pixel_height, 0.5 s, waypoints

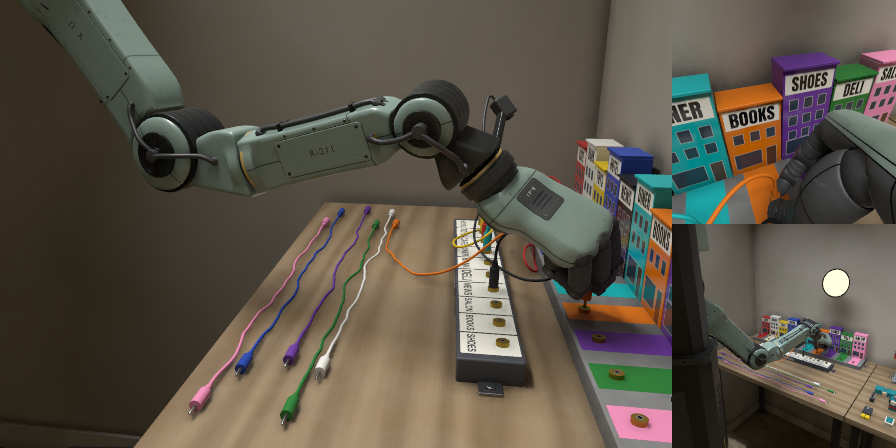R 284 265 672, 40 84 38, 65 3 -76, 0, tips 19 45 148, 22 69 150, 8 54 77, -13 51 68. Base. Camera 330, 0 28 96, 100 1 0

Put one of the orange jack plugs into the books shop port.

R581288055497500497500t502516495i502485495m500500499r500500500
